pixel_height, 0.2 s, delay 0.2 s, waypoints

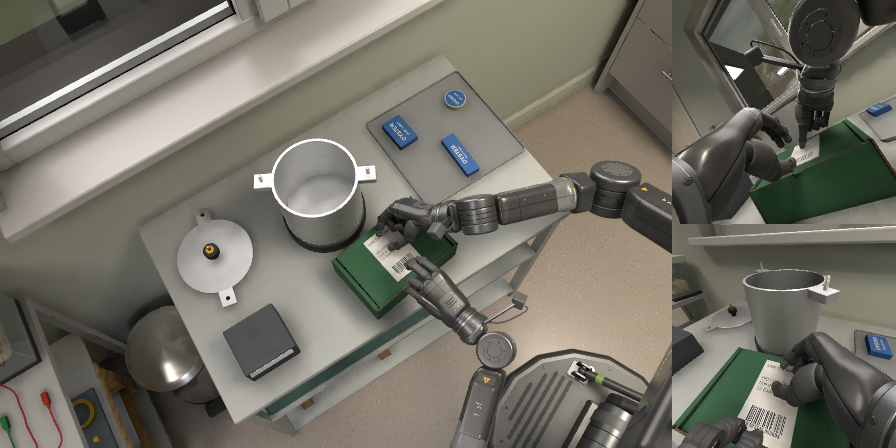R -13 1202 463, -53 78 -33, -62 -9 78, 13, tips 16 28 124, 15 67 125, 6 44 75, -10 40 66, -22 39 59. L 49 1180 381, -51 62 60, 46 78 -42, 22, tips 15 -28 124, 24 -65 125, 6 -65 125, -10 -41 66, -21 -40 59. Base. Camera 1294, -9 92 38, 99 10 0

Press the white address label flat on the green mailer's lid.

R388240093500500499509t488490500i499500500m501499499r500500499l500500500 L415273118499504493501t500499500i500500500m500500500r500500499l499500500 B500500500
